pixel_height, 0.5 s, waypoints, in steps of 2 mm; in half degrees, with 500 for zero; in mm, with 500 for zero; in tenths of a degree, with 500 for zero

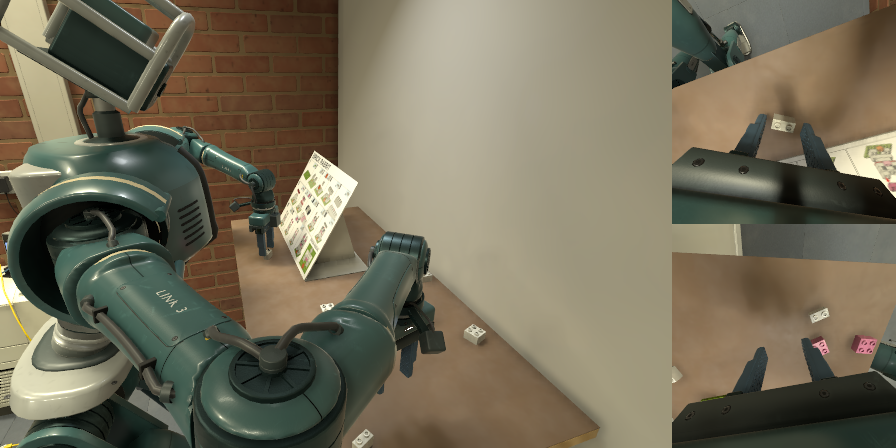R 88 436 425, 0 100 0, -83 0 -55, 48. L -210 494 981, -1 100 -1, 23 1 97, 48. Base. Camera 1287, 0 39 92, 100 0 0

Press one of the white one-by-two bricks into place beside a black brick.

R391375426 L266251389500500500500 B500500500
